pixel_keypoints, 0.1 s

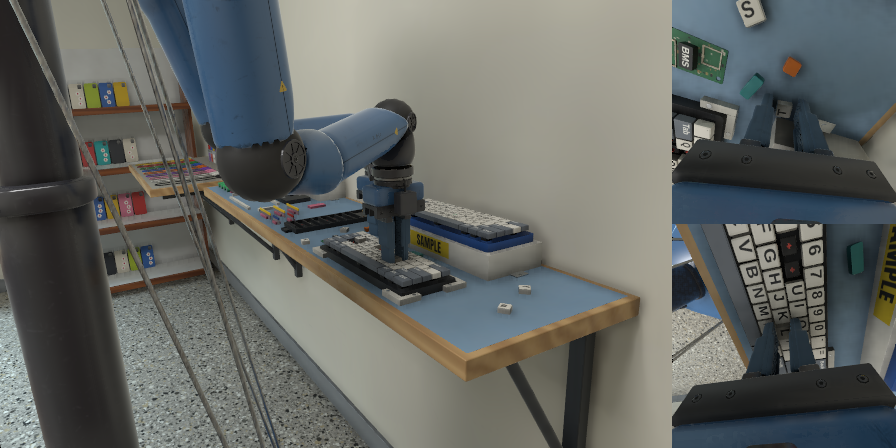R 102 51 855, 5 96 26, 89 -16 42, 17. L 102 10 1110, 6 96 26, 80 -20 56, 28. Base. Camera 319, -6 -96 -26

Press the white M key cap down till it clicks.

R556441500546546498568539503 L542427500550503497538507503 B500500500
